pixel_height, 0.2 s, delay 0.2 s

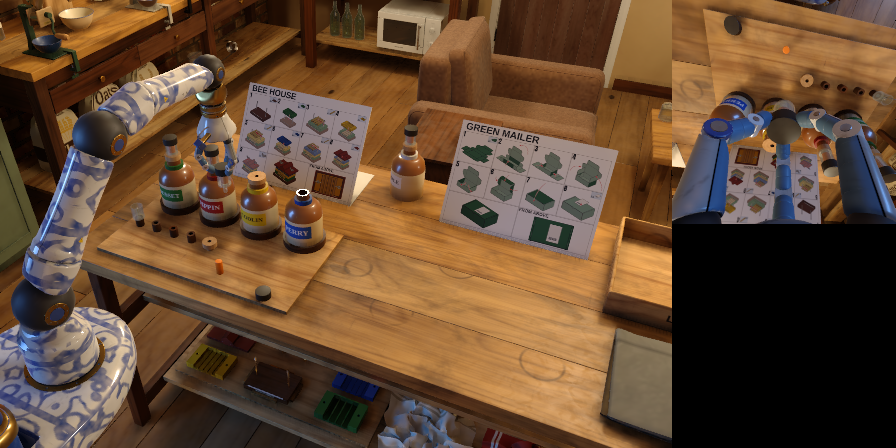R -282 825 1338, 1 100 3, -70 -1 71, 33, tips 0 -24 146, 20 12 146, -23 12 147. Base. Camera 1118, 0 60 80, 100 0 0

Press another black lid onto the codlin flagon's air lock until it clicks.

R221166293500500500485t499515494i480489490m521489490 B514499500
